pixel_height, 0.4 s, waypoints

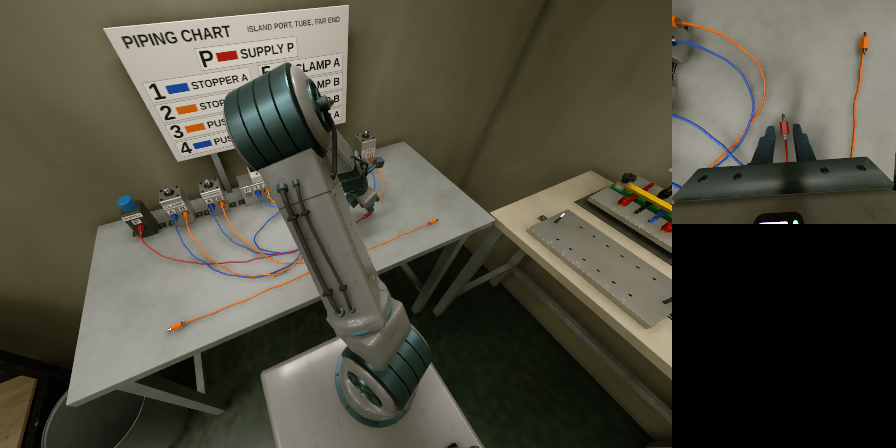R 98 587 579, 33 91 27, 64 0 -77, 24. Base. Head -24 49. Camera 638, 0 76 65, 100 0 0

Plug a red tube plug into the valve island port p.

R365213015499498500500 B500500500
